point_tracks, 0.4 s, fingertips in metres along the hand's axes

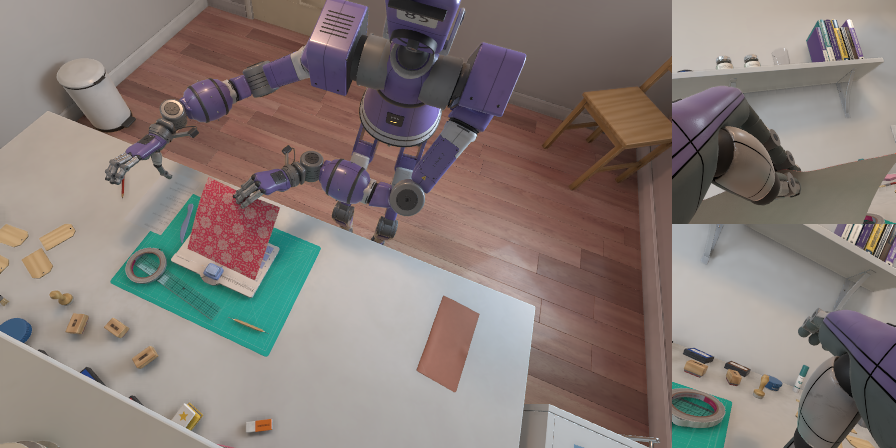R -544 -115 945, -19 94 29, -38 21 -90, 96, tips 15 -36 106, 21 129 107, 4 130 108, -12 131 104. L -264 -74 908, -83 51 21, 21 -6 98, 0, tips 15 -38 125, 21 -49 125, 4 -48 126, -13 -47 122. Camera 944, 7 -48 -88
0: (144.5, 139.7, 0.910)
1: (160.9, 180.5, 0.998)
2: (124.1, 184.4, 0.893)
3 thumb: (0.015, -0.036, 0.106)
4 index: (0.021, 0.129, 0.107)
5 middle: (0.004, 0.130, 0.108)
6 ring: (-0.012, 0.131, 0.104)
10: (273.2, 171.9, 0.883)
11: (239.9, 195.9, 0.917)
12: (236.3, 195.7, 0.898)
13 thumb: (0.015, -0.038, 0.125)
14 index: (0.021, -0.049, 0.125)
15 middle: (0.004, -0.048, 0.126)
16 ring: (-0.013, -0.047, 0.122)

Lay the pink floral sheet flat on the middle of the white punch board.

0: (144.7, 139.8, 0.911)
1: (161.1, 180.6, 0.998)
2: (124.3, 184.5, 0.894)
3 thumb: (0.015, -0.037, 0.106)
10: (280.1, 174.8, 0.944)
11: (250.2, 196.8, 0.987)
12: (246.9, 197.2, 0.968)
13 thumb: (0.016, -0.053, 0.120)
14 index: (0.020, -0.041, 0.123)
15 middle: (0.004, -0.044, 0.124)
16 ring: (-0.013, -0.048, 0.122)
